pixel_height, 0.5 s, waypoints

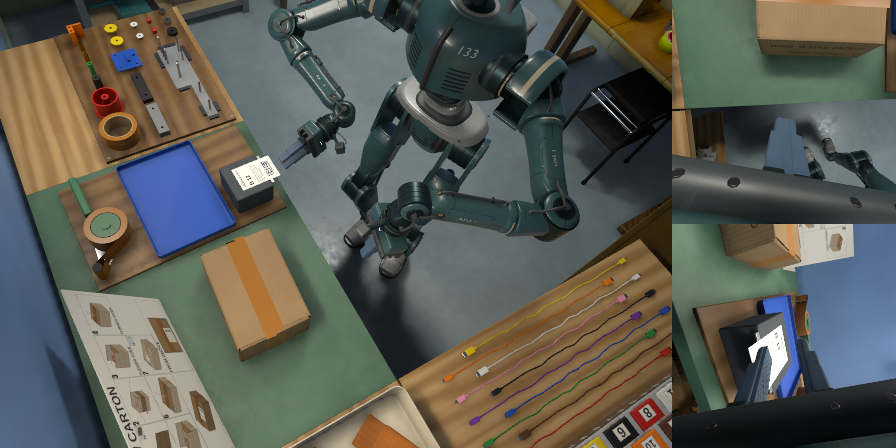R -18 1132 821, -74 31 -59, -24 -95 -20, 30. L 178 1011 498, -29 95 -7, -25 0 97, 0. Base. Camera 1268, 9 87 49, 99 -11 0

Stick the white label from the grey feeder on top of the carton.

R284160136500500500500 L366251257500500500500 B489535424
